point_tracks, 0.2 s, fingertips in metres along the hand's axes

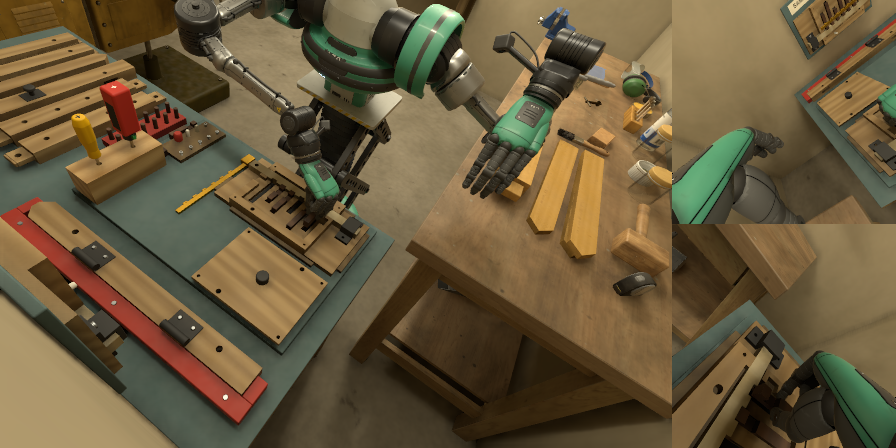R -51 -27 843, -33 73 60, 82 54 -20, 3, tips 16 34 124, 16 58 125, 7 45 63, -10 43 55, -22 42 51. L 266 -103 642, -21 60 77, 54 -58 61, 96, tips 15 12 123, 21 -106 124, 4 -106 125, -13 -107 122, -28 -104 102. Base. Camera 1515, 21 -61 -77
0: (329.9, 171.3, 0.771)
1: (310.0, 209.4, 0.845)
2: (317.6, 214.4, 0.841)
3 thumb: (0.016, 0.034, 0.124)
4 index: (0.016, 0.058, 0.125)
5 middle: (0.007, 0.045, 0.063)
6 ring: (-0.010, 0.043, 0.055)
7 little: (-0.022, 0.042, 0.051)
10: (520.3, 111.7, 0.550)
11: (488.5, 152.7, 0.677)
12: (470.0, 183.2, 0.607)
13 thumb: (0.015, 0.012, 0.123)
14 index: (0.021, -0.106, 0.124)
15 middle: (0.004, -0.106, 0.125)
16 ring: (-0.013, -0.107, 0.122)
17 little: (-0.028, -0.104, 0.102)
base: (0.000, 0.000, 0.000)

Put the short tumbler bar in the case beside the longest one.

0: (329.0, 173.1, 0.776)
1: (309.9, 211.3, 0.850)
2: (316.5, 215.6, 0.845)
3 thumb: (0.017, 0.045, 0.121)
4 index: (0.018, 0.048, 0.122)
10: (520.4, 111.7, 0.550)
11: (488.6, 152.7, 0.677)
12: (470.0, 183.2, 0.607)
